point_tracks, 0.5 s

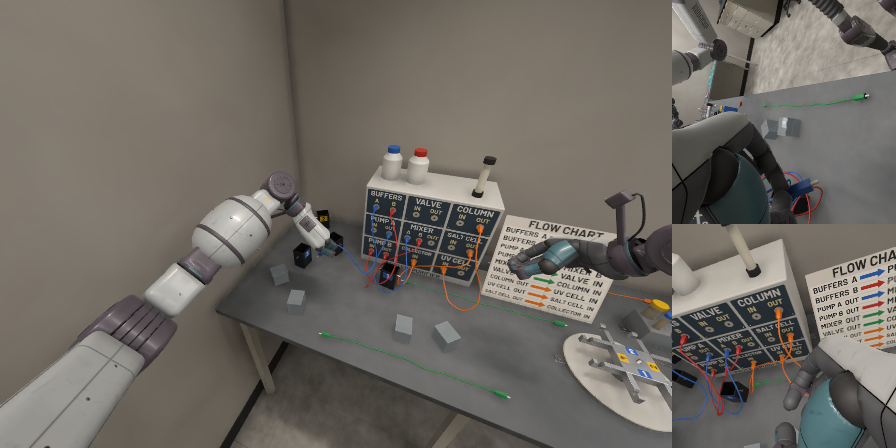R 386 102 549, -74 46 50, 51 -10 85, 6, tips 24 39 133, 26 77 135, 9 54 93. L -24 79 803, 39 44 81, -60 -55 58, 0, tips 25 -48 134, 28 -64 136, 9 -56 78. Base. Camera 1537, 0 -82 -58
0: (574.1, 246.7, 0.489)
1: (508.9, 270.3, 0.538)
2: (507.9, 267.3, 0.560)
3: (0.024, 0.039, 0.133)
4: (0.026, 0.077, 0.135)
5: (0.009, 0.054, 0.093)
10: (310.4, 232.0, 0.706)
11: (325.9, 245.3, 0.809)
12: (329.5, 249.0, 0.797)
13: (0.025, -0.048, 0.134)
14: (0.028, -0.064, 0.136)
15: (0.009, -0.056, 0.078)
base: (0.000, 0.000, 0.000)

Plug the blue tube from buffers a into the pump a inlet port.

0: (574.0, 246.8, 0.489)
1: (508.9, 270.4, 0.538)
2: (507.8, 267.3, 0.561)
4: (0.026, 0.078, 0.135)
10: (306.7, 229.5, 0.752)
11: (327.4, 235.5, 0.854)
12: (329.7, 240.1, 0.844)
13: (0.026, -0.063, 0.126)
14: (0.031, -0.050, 0.127)
